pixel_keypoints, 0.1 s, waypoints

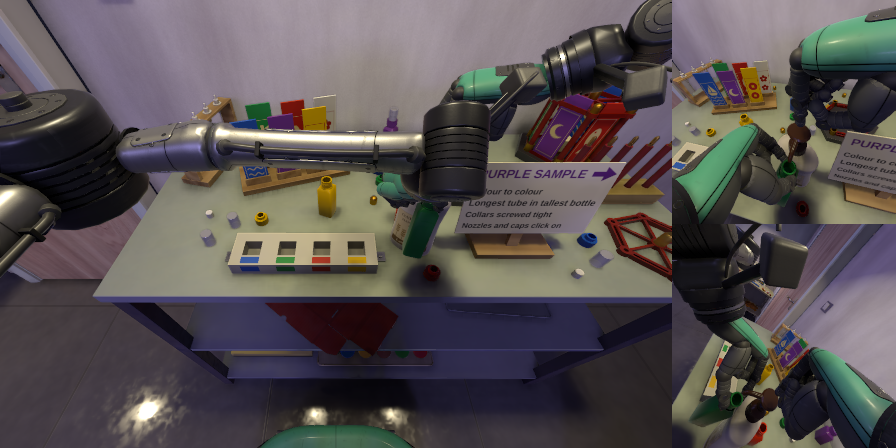R 165 -117 411, -28 55 79, -89 -45 0, 0, tips 21 44 80, 18 48 125, 6 43 74, -10 40 66, -22 39 60. L 148 -39 431, 50 44 75, 50 56 -66, 8, tips 15 -30 124, 16 -61 126, 7 -45 63, -10 -43 56, -22 -42 51. Base. Head 0 40. Camera 1276, 0 -66 -75

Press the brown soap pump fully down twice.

R665273512612393509600384509t500500500i500500500m500500500r500500500l500500500 L569391500596467506587458493t502482495i503517494m500501501r500500500l500500500 B500500500 E498498
